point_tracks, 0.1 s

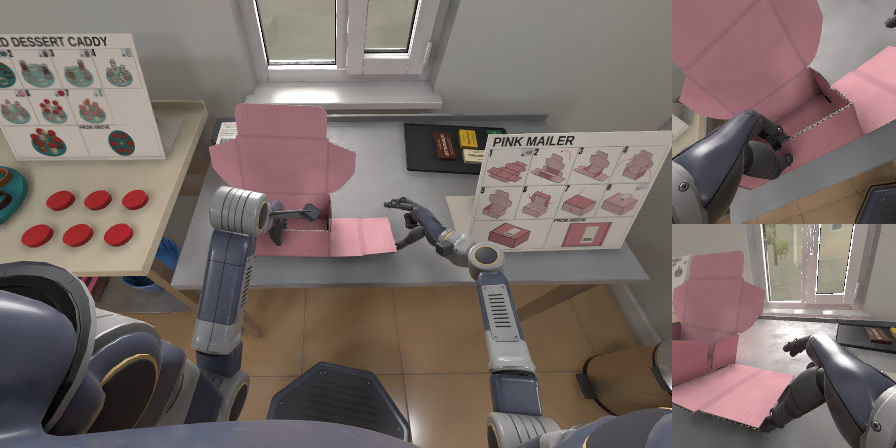R 143 6 731, -71 18 68, -3 -97 23, 96, tips 12 -13 123, 24 105 124, 6 106 125, -10 41 66, -21 39 59. L -131 34 647, 1 67 75, 6 74 -66, 0, tips 15 -41 123, 25 -52 125, 6 -53 125, -11 -43 56, -22 -42 51. Base. Head 10 57. Camera 1429, 0 -55 -83
0: (434.8, 216.2, 0.650)
1: (392.2, 247.8, 0.718)
2: (388.8, 204.0, 0.745)
3: (0.012, -0.013, 0.123)
4: (0.024, 0.105, 0.124)
5: (0.006, 0.106, 0.125)
6: (-0.010, 0.041, 0.066)
7: (-0.021, 0.039, 0.059)
10: (268.0, 199.6, 0.558)
11: (277.4, 241.2, 0.641)
12: (278.1, 234.4, 0.654)
13: (0.015, -0.041, 0.123)
14: (0.025, -0.052, 0.125)
15: (0.006, -0.053, 0.125)
16: (-0.011, -0.043, 0.056)
17: (-0.022, -0.042, 0.051)
base: (0.000, 0.000, 0.000)
head: (0.182, 0.986)

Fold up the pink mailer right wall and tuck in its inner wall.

0: (431.6, 214.9, 0.653)
1: (388.7, 247.4, 0.714)
2: (384.7, 203.7, 0.744)
3: (0.015, -0.012, 0.123)
4: (0.024, 0.106, 0.124)
6: (-0.010, 0.040, 0.065)
7: (-0.021, 0.038, 0.059)
10: (269.7, 209.6, 0.561)
11: (278.9, 247.7, 0.649)
12: (279.7, 240.5, 0.661)
13: (0.020, -0.075, 0.104)
14: (0.019, -0.034, 0.116)
15: (0.005, -0.035, 0.113)
16: (-0.011, -0.043, 0.055)
